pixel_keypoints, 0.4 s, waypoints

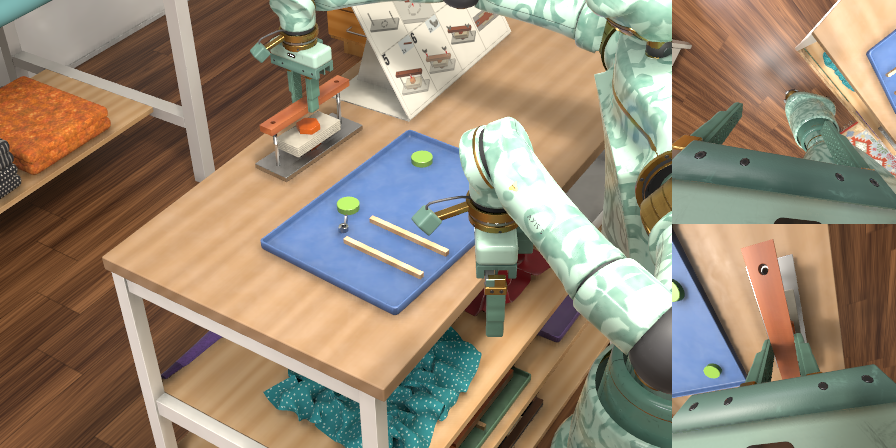R -57 -226 1927, 6 79 60, -76 -36 54, 29. L 196 88 1306, 7 79 61, 8 -61 79, 110. Base. Camera 1098, -6 -79 -61

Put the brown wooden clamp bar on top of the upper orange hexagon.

R464239503476329505462321502 L657490500 B500500500
